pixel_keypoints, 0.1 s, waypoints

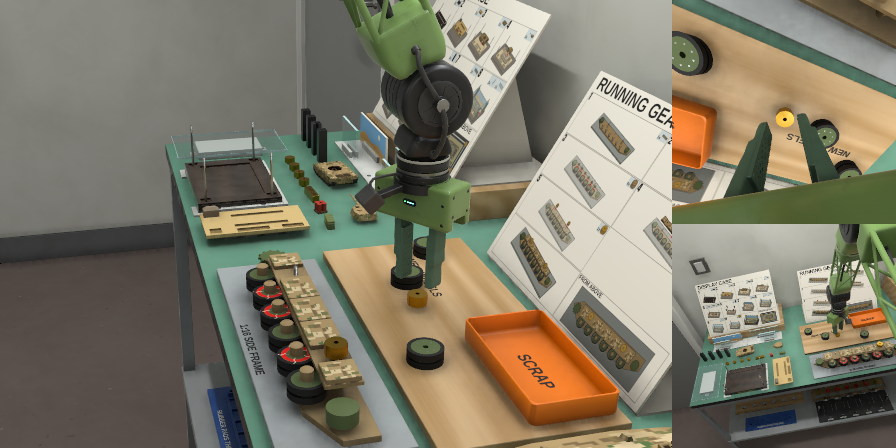R 103 72 1206, -1 92 39, -76 -26 60, 34. Base. Camera 580, 0 -92 -39

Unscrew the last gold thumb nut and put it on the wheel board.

R578425477589574474560551481 B500499500
